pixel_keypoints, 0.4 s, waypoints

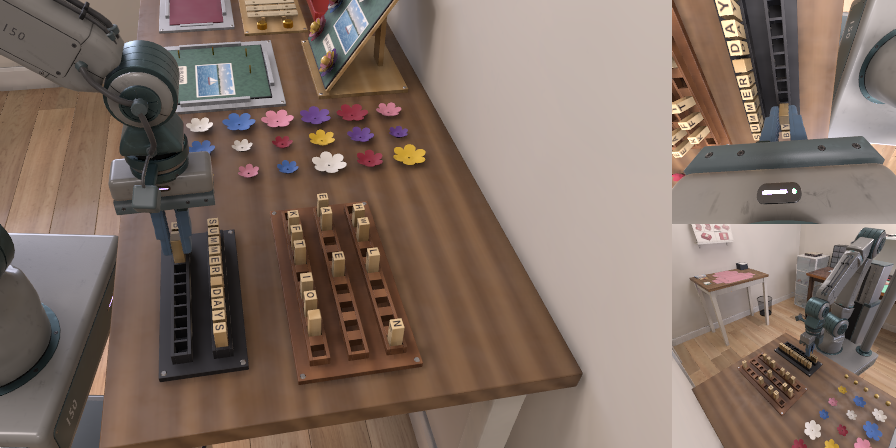R -200 23 786, -2 74 68, -98 11 -15, 13. Camera 611, 3 -73 -68

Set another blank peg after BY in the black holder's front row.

R327427514350537511334539514
